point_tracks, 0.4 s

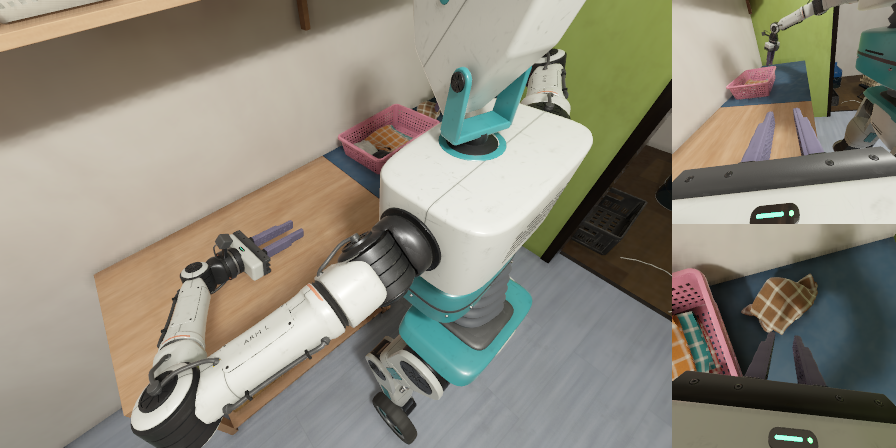R 454 -501 1288, 0 25 97, 98 -20 5, 32. L -112 16 794, 70 -40 59, 71 49 -51, 33. Base. Camera 773, -9 -66 -75
0: (451.4, 86.7, 1.172)
1: (435.1, 107.1, 1.286)
2: (446.7, 105.0, 1.289)
10: (253.5, 249.5, 0.723)
11: (299.1, 234.0, 0.780)
12: (286.3, 224.0, 0.807)
base: (0.000, 0.000, 0.000)

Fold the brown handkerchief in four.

0: (450.6, 90.9, 1.196)
1: (433.4, 110.5, 1.309)
2: (444.2, 107.9, 1.315)
10: (253.6, 249.5, 0.723)
11: (299.2, 234.0, 0.781)
12: (286.4, 224.0, 0.808)
